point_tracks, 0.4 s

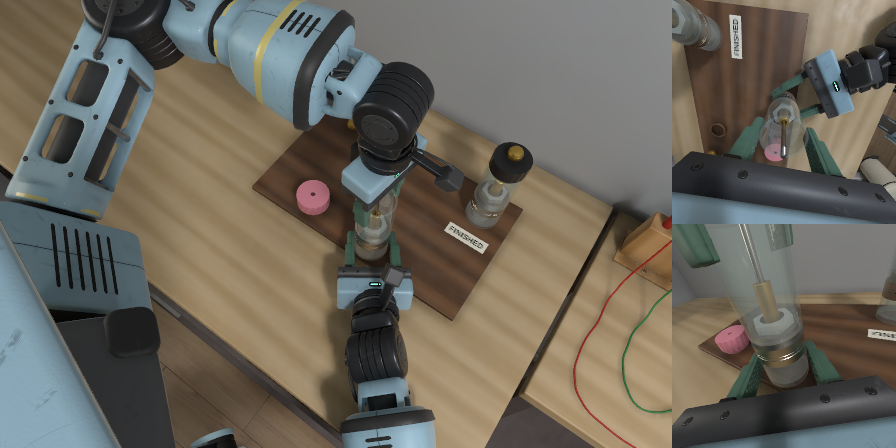R 59 27 817, 1 -73 68, 100 1 0, 57. L 60 -30 714, -1 46 89, -69 64 -34, 56. Base. Camera 774, 1 -46 -89
0: (373.6, 300.4, 0.736)
1: (347.1, 239.0, 0.817)
2: (393.9, 239.6, 0.817)
10: (384.6, 154.0, 0.607)
11: (358.7, 219.5, 0.701)
12: (393.7, 186.2, 0.727)
base: (0.000, 0.000, 0.000)

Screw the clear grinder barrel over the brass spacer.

0: (373.6, 300.2, 0.735)
1: (350.5, 239.0, 0.817)
2: (390.4, 239.4, 0.817)
10: (384.6, 154.5, 0.608)
11: (358.1, 214.2, 0.706)
12: (394.4, 192.1, 0.724)
